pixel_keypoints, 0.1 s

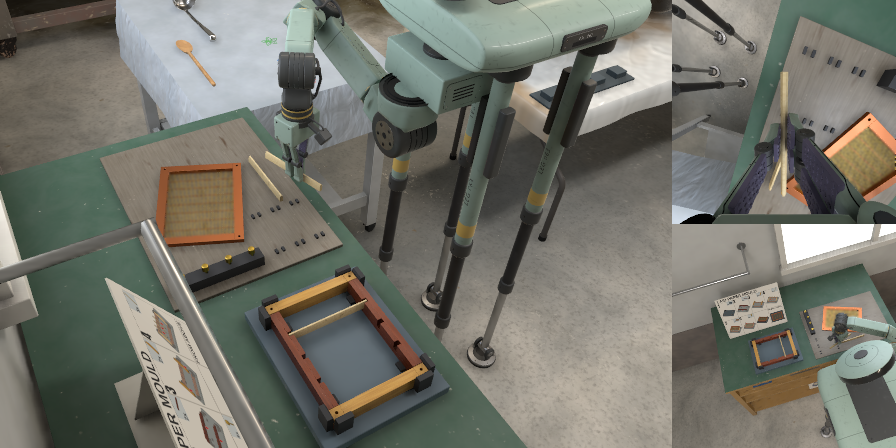R -84 -119 1371, -4 71 70, -65 52 -56, 7. Base. Camera 990, 4 -71 -70

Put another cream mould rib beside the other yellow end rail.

R469378465471442466466450467 B500500500
